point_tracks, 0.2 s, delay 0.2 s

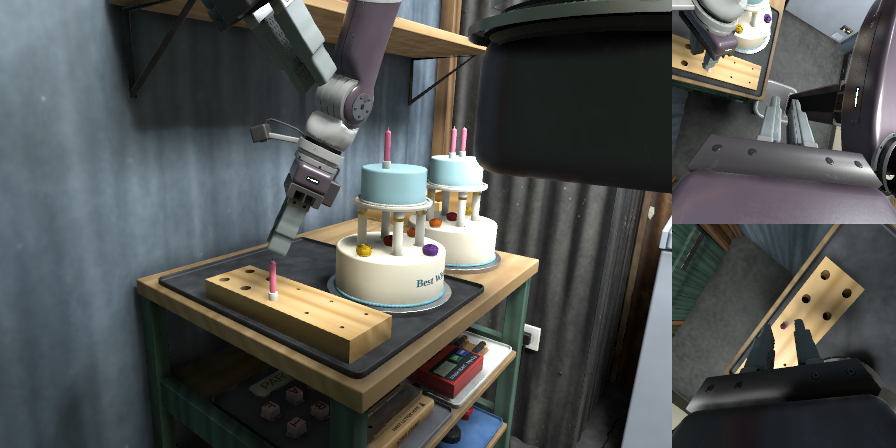R -84 25 674, -43 89 17, -14 -25 96, 30. L -23 -147 442, 51 71 49, 77 -13 -63, 14. Base. Camera 323, 2 -97 -25
0: (312.3, 166.0, 0.654)
1: (278.4, 245.0, 0.650)
2: (277.5, 235.3, 0.698)
10: (234.1, -53.2, 0.384)
11: (324.6, 65.0, 0.431)
12: (298.5, 76.8, 0.453)
base: (0.000, 0.000, 0.000)

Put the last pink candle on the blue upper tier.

0: (309.6, 184.3, 0.659)
1: (275.9, 262.9, 0.655)
2: (275.2, 252.0, 0.703)
10: (234.0, -53.3, 0.384)
11: (324.5, 65.0, 0.431)
12: (298.4, 76.8, 0.453)
